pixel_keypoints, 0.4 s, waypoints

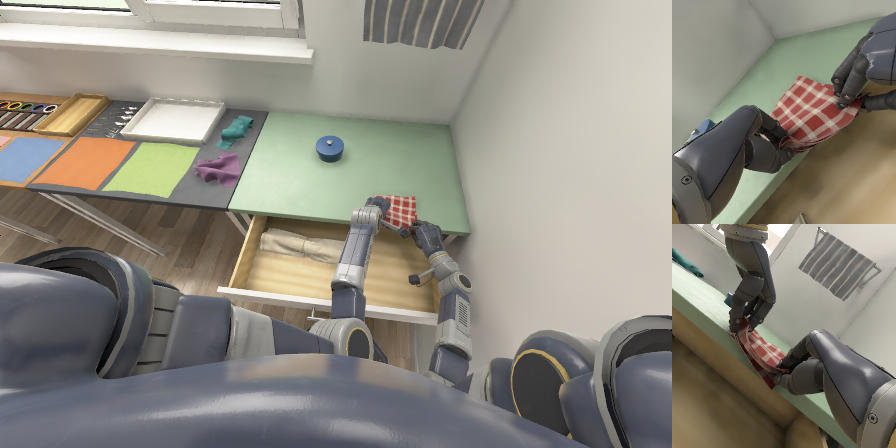R 265 21 788, -16 -24 96, -16 -95 -27, 0, tips 14 37 126, 19 52 126, 4 51 126, -13 47 121, -28 49 109. L 155 -17 801, 7 39 92, -45 84 -32, 0, tips 15 -41 123, 21 -56 125, 4 -55 125, -13 -52 121, -28 -54 109. Base. Head 7 60. Camera 1506, 0 -50 -87

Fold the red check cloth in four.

R593523501574511501574503501t503524491i500486495m501493497r500500500l500500500 L545471499539500497543487502t500510501i500492500m500494501r500489500l500490500 B500500500
